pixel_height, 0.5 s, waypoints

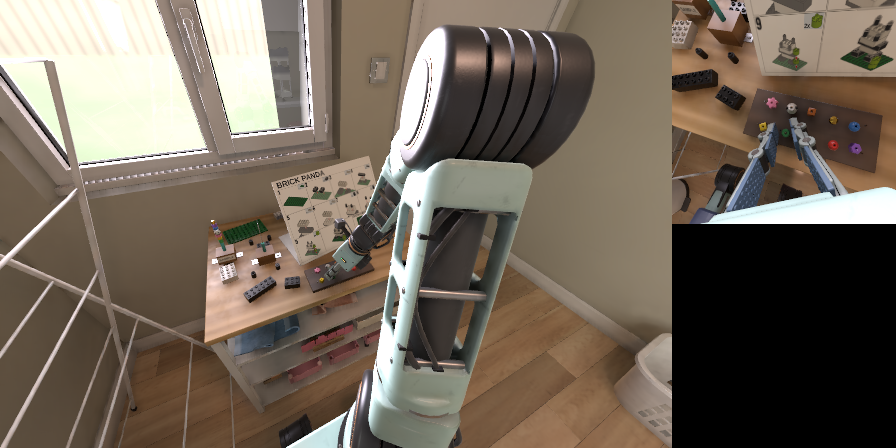R -9 555 479, -38 89 27, 60 1 80, 23. Base. Camera 597, 0 60 80, 100 0 0

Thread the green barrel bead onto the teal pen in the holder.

R332271039500500499486 B500500500
